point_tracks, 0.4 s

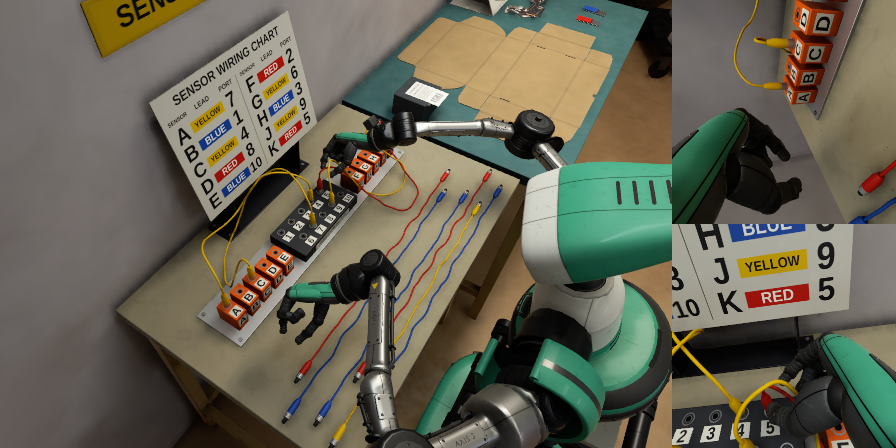R -19 -142 1206, -56 77 31, -59 -64 50, 11, tips 15 28 124, 15 65 125, 7 44 75, -10 40 66, -22 39 60. L -85 210 913, -42 89 15, 83 45 -33, 11, tips 16 -29 124, 15 -65 125, 6 -44 74, -10 -40 66, -21 -39 59. Base. Camera 1805, 2 -63 -78
0: (354.6, 129.0, 1.169)
1: (331.1, 171.2, 1.199)
2: (324.0, 164.2, 1.214)
3: (0.015, 0.028, 0.124)
4: (0.015, 0.065, 0.125)
5: (0.007, 0.044, 0.075)
6: (-0.010, 0.040, 0.066)
7: (-0.022, 0.039, 0.060)
10: (316.8, 277.2, 0.894)
11: (297.6, 335.7, 0.907)
12: (284.9, 327.4, 0.918)
13: (0.016, -0.029, 0.124)
14: (0.015, -0.065, 0.125)
15: (0.006, -0.044, 0.074)
16: (-0.010, -0.040, 0.066)
17: (-0.021, -0.039, 0.059)
base: (0.000, 0.000, 0.000)

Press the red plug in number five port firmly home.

0: (348.1, 138.2, 1.178)
1: (324.9, 179.9, 1.208)
2: (318.0, 172.8, 1.223)
7: (-0.021, 0.039, 0.060)
10: (316.7, 277.3, 0.894)
11: (297.5, 335.7, 0.908)
12: (284.9, 327.5, 0.918)
14: (0.014, -0.066, 0.126)
15: (0.006, -0.043, 0.073)
17: (-0.021, -0.039, 0.060)
